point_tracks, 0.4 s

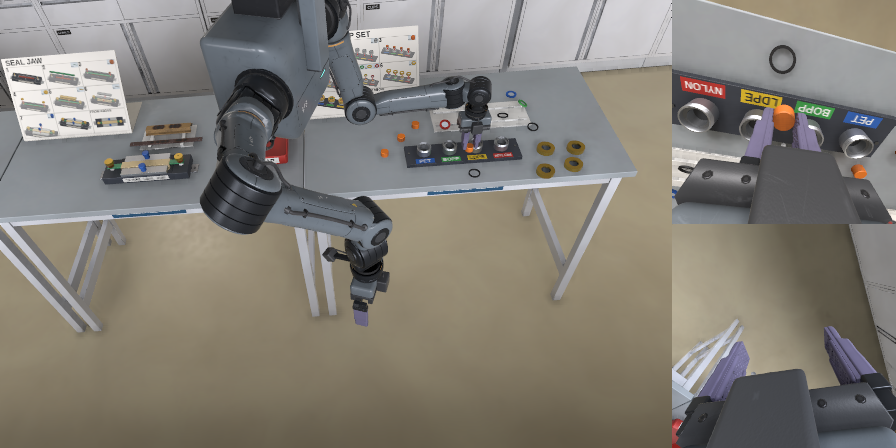R 73 177 1188, 7 64 77, -30 75 -59, 94. L 442 -264 1718, 6 64 77, -100 9 0, 27. Base. Camera 1265, -6 -64 -77
0: (365.9, 270.6, 1.096)
1: (373.4, 280.1, 1.222)
2: (360.2, 321.9, 1.154)
10: (474.2, 113.8, 1.626)
11: (461.8, 143.6, 1.718)
12: (475.9, 142.2, 1.718)
base: (0.000, 0.000, 0.000)

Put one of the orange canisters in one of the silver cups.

0: (366.0, 270.6, 1.096)
1: (373.4, 280.0, 1.222)
2: (360.3, 321.8, 1.154)
10: (499.7, 104.9, 1.645)
11: (487.2, 134.7, 1.737)
12: (499.4, 133.5, 1.737)
